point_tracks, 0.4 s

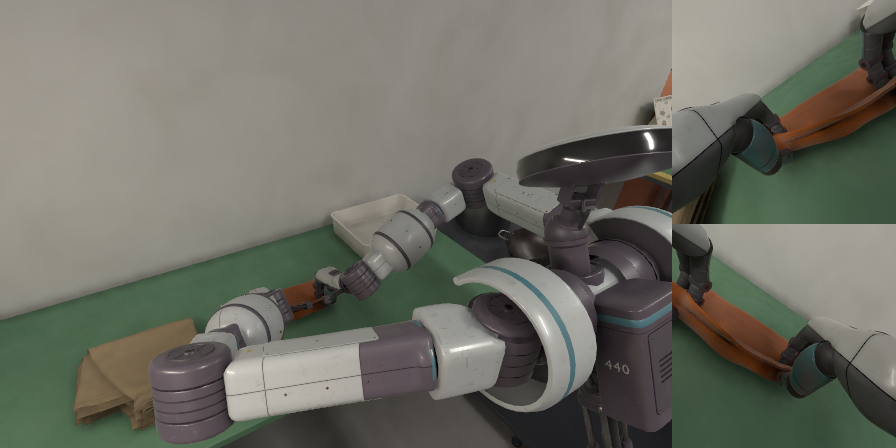R -36 242 1389, -13 72 68, -47 -65 60, 4, tips 23 50 151, 30 74 154, 6 75 153. L -219 289 1304, -13 72 68, 47 65 -60, 5, tips 24 -48 151, 30 -73 154, 6 -74 153. Base. Camera 962, 3 -85 -53
0: (328.3, 274.9, 1.308)
1: (325.4, 302.0, 1.382)
2: (321.9, 296.3, 1.396)
3: (0.023, 0.050, 0.151)
4: (0.030, 0.074, 0.154)
5: (0.006, 0.075, 0.153)
10: (262.4, 295.4, 1.222)
11: (263.3, 323.1, 1.296)
12: (260.2, 316.5, 1.311)
13: (0.024, -0.048, 0.151)
14: (0.030, -0.073, 0.154)
15: (0.006, -0.074, 0.153)
base: (0.000, 0.000, 0.000)

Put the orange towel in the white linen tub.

0: (328.1, 274.2, 1.308)
1: (325.0, 300.8, 1.383)
2: (322.1, 296.1, 1.395)
3: (0.025, 0.074, 0.141)
4: (0.029, 0.055, 0.147)
5: (0.007, 0.066, 0.150)
10: (262.2, 294.7, 1.221)
11: (262.8, 321.8, 1.297)
12: (260.3, 316.6, 1.309)
13: (0.025, -0.073, 0.141)
14: (0.029, -0.051, 0.146)
15: (0.006, -0.065, 0.150)
